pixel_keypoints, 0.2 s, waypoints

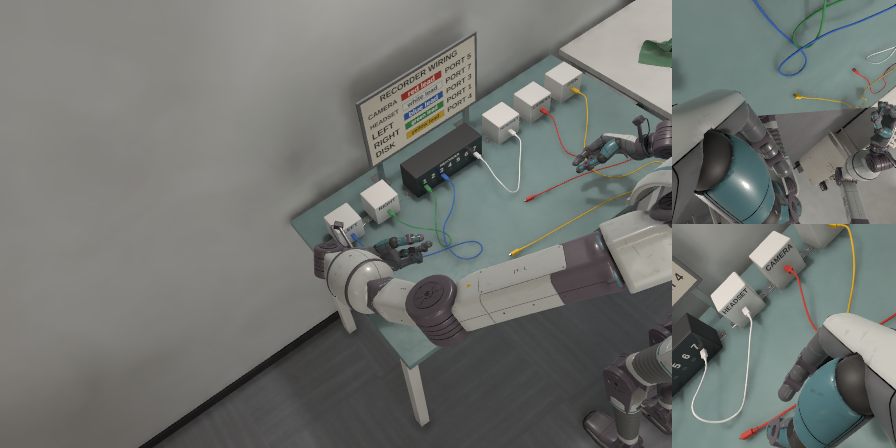R 718 -175 1791, -75 53 40, 13 -48 87, 10, tips 21 37 153, 23 80 155, 9 54 93. L 227 49 1618, 82 -37 -45, -58 -44 -69, 11, tips 21 -36 153, 23 -80 155, 9 -54 93. Base. Camera 1560, -19 -59 -79

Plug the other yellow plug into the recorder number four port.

R773388490738430490735423489t500500500i500500500m499500499 L546549500582524502586529498t500499500m500500500 B500500500
